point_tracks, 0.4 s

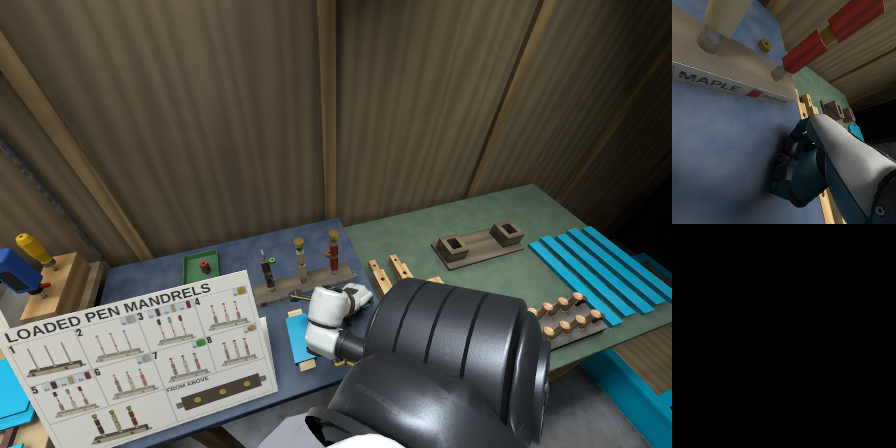R 52 244 822, 21 75 63, 38 -66 66, 11, tips 18 28 106, 18 66 108, 7 44 74, -10 40 65, -22 39 59. Base. Head -58 45. Camera 1552, 0 -71 -71
0: (345.4, 285.2, 0.747)
1: (352.0, 317.5, 0.812)
2: (355.8, 307.7, 0.833)
3: (0.018, 0.028, 0.106)
4: (0.018, 0.066, 0.108)
5: (0.007, 0.044, 0.074)
6: (-0.010, 0.040, 0.065)
7: (-0.022, 0.039, 0.059)
base: (0.000, 0.000, 0.000)
head: (-1.009, 0.782)

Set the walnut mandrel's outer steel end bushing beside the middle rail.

0: (336.0, 284.2, 0.760)
1: (352.6, 317.8, 0.810)
2: (356.5, 307.8, 0.831)
7: (-0.021, 0.039, 0.058)
